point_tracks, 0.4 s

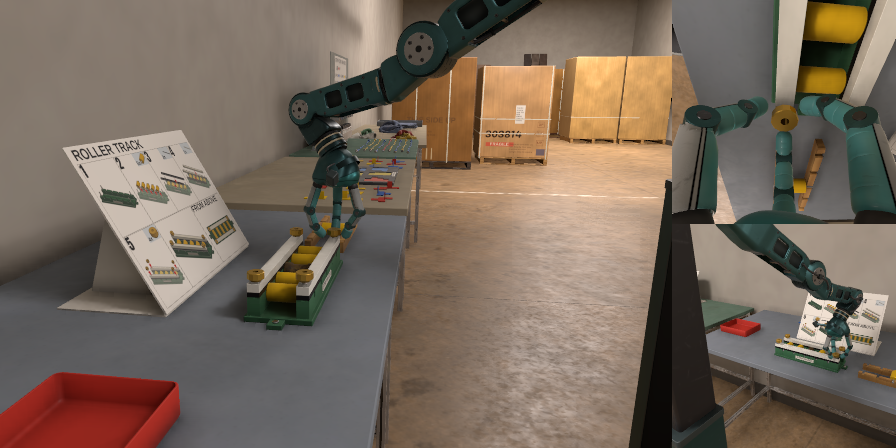R -3 10 1112, -4 97 26, -82 -18 55, 37, tips 0 -27 152, 23 13 153, -23 14 152. Base. Camera 349, 0 -97 -23
0: (335.6, 169.0, 1.081)
1: (345.2, 230.5, 1.096)
2: (322.0, 225.4, 1.128)
3: (0.000, -0.027, 0.152)
4: (0.023, 0.013, 0.153)
5: (-0.023, 0.014, 0.152)
base: (0.000, 0.000, 0.000)

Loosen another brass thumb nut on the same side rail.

0: (334.3, 168.8, 1.084)
1: (334.3, 231.5, 1.085)
2: (332.3, 224.3, 1.141)
4: (0.024, 0.014, 0.153)
5: (-0.023, 0.013, 0.152)
